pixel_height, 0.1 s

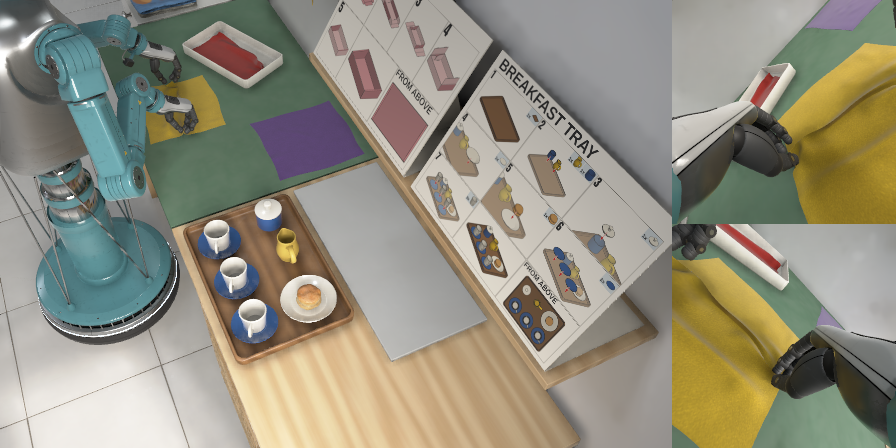R -454 1378 1496, 0 100 0, 91 0 43, 0, tips 15 40 123, 21 53 124, 5 53 123. L -523 1355 1692, 0 100 0, -91 0 -43, 13, tips 16 -35 124, 21 -67 125, 4 -59 125. Base. Camera 1392, -1 77 64, 100 1 0

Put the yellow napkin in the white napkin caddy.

R182128014t501510497i499492497m500499500 L169078037500500500523t499514500i500494500m500487500
